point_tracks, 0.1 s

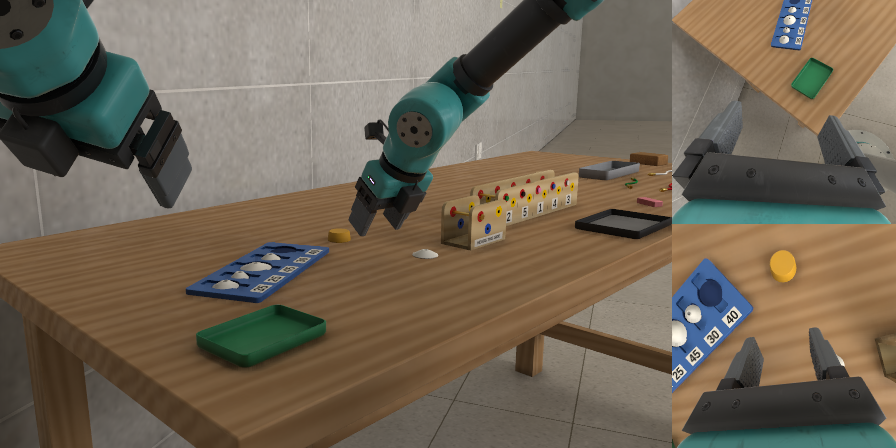R 63 -7 993, -31 71 63, 81 -14 56, 58. L -171 -48 486, 4 45 89, 94 28 -18, 94. Camera 282, -1 -97 -23
0: (405.1, 157.8, 0.918)
1: (355.7, 221.8, 0.971)
2: (395.1, 214.7, 1.015)
10: (37.4, 50.5, 0.379)
11: (177.1, 179.7, 0.476)
12: (44.1, 140.6, 0.496)

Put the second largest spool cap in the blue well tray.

0: (435.6, 156.6, 0.927)
1: (386.6, 222.1, 0.978)
2: (424.5, 215.2, 1.022)
